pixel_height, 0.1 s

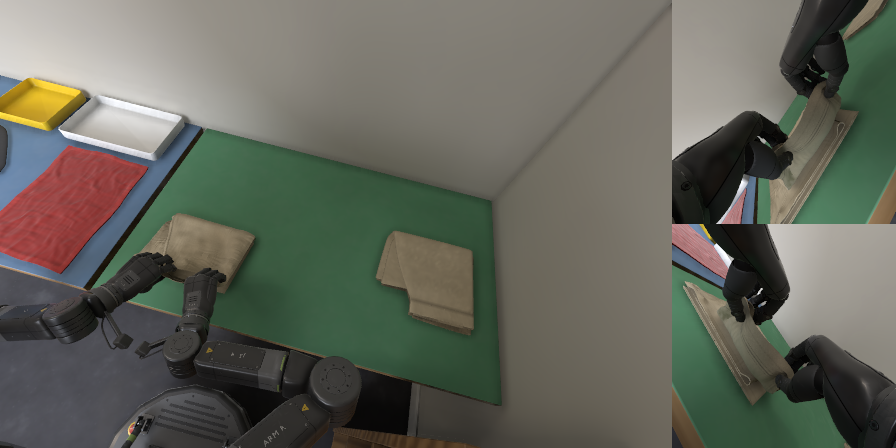R -244 801 301, 13 83 54, -26 -49 83, 0, tips 16 44 122, 20 59 125, 3 57 125, -13 53 122, -27 55 109. L -362 801 333, 13 83 54, -62 49 -61, 2, tips 17 -43 122, 22 -60 126, 4 -59 126, -13 -52 122, -28 -53 109. Base. Camera 885, 9 84 54, 99 -11 0

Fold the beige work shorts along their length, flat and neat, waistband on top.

R209289068506500499500t501514494i500486495m501496497r500500500l500500500 L167276068506501499498t501485494i499516494m500507497r500500500l500500500 B500500500
